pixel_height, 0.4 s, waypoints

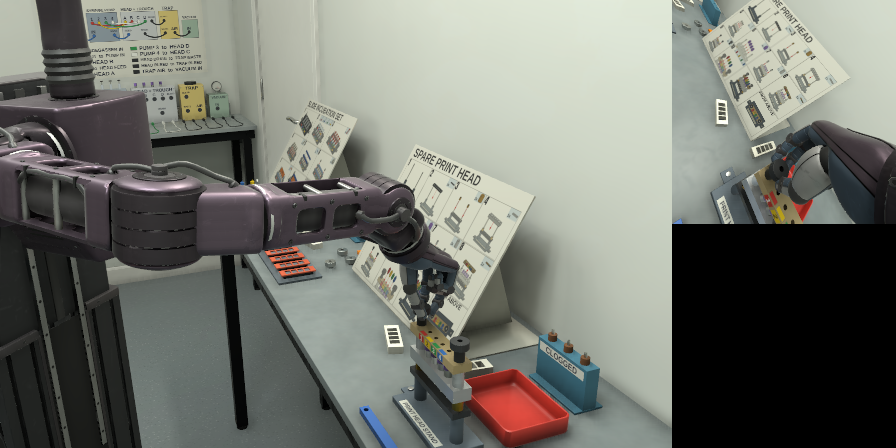R 108 405 811, 1 100 -1, 71 0 71, 10, tips 4 27 103, 22 49 105, 4 49 105, -8 34 48, -18 35 43. Base. Camera 559, -1 33 95, 100 3 0

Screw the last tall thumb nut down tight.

R422306155500585500490t518531485i494483492m500486493r500500500l500500500 B500500500
